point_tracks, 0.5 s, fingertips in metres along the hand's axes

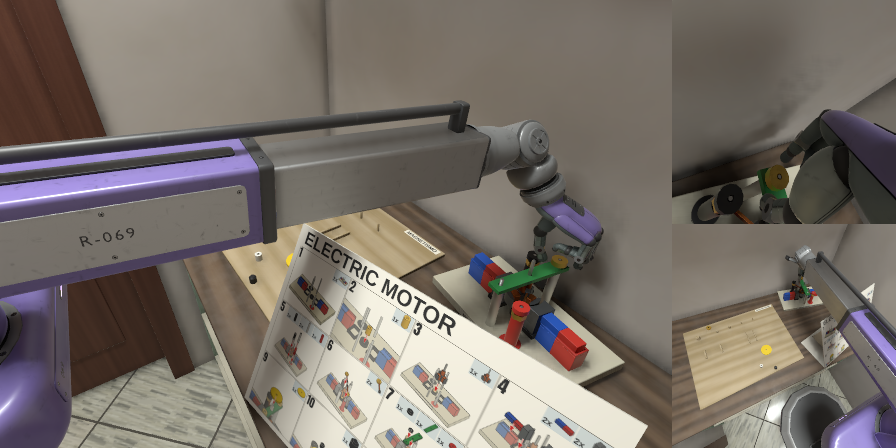R 391 61 687, 3 82 57, 92 20 -34, 21, tips 15 20 122, 15 75 123, 6 37 87, -9 31 78, -18 32 70. Base. Camera 584, -3 -82 -57
0: (582.6, 198.6, 0.619)
1: (547.2, 255.2, 0.694)
2: (573.5, 260.7, 0.680)
3 thumb: (0.015, 0.020, 0.122)
4 index: (0.015, 0.075, 0.123)
5 middle: (0.006, 0.037, 0.087)
6 ring: (-0.009, 0.031, 0.078)
7 little: (-0.018, 0.032, 0.070)
base: (0.000, 0.000, 0.000)

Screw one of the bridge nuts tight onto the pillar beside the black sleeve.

0: (573.1, 192.1, 0.639)
1: (548.2, 258.1, 0.687)
2: (570.6, 255.6, 0.691)
3 thumb: (0.016, 0.020, 0.122)
4 index: (0.015, 0.076, 0.123)
5 middle: (0.006, 0.036, 0.087)
7 little: (-0.017, 0.033, 0.071)
